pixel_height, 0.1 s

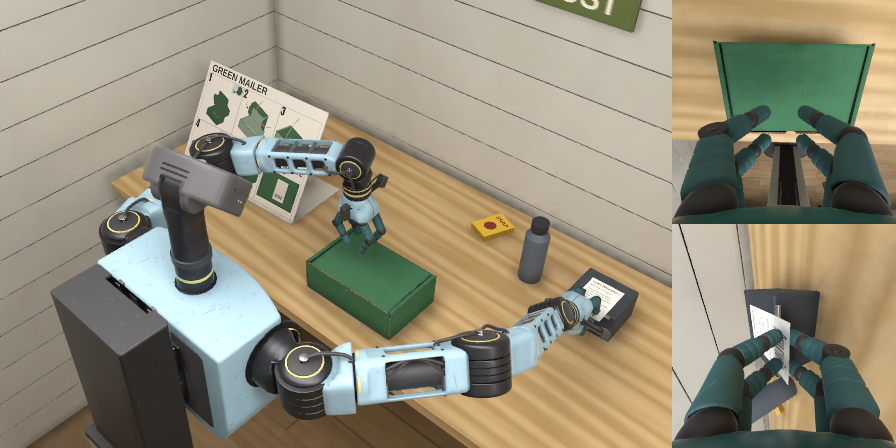R 525 1210 1139, 56 56 61, -38 83 -41, 0, tips 19 -9 131, 19 8 132, -19 7 132, -19 -10 132. L 48 1113 1263, 6 100 6, 74 0 -67, 27, tips 19 22 131, 19 -22 131, -19 -22 131, -19 22 131. Base. Camera 1290, 0 65 76, 100 0 0

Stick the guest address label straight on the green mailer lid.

R584309081500500500499t500507497i500493496m500490495r500509496 L359238176500500500501i500500500m500500500r500500500 B500500500
